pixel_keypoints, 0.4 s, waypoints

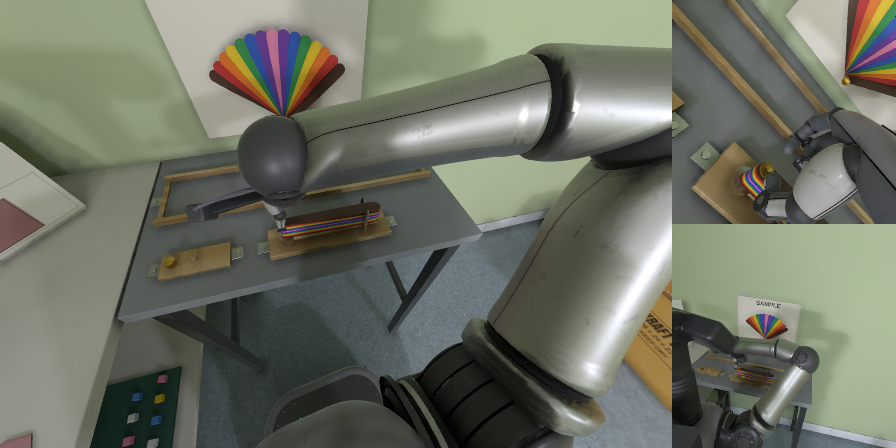R -95 -13 405, -4 65 76, -25 -74 62, 14, tips 14 21 91, 14 58 92, 6 36 62, -8 34 56. Base. Camera 389, 0 -61 -79

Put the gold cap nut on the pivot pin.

R399374398429487430421462433t500500500i500500500m500500500r500500500
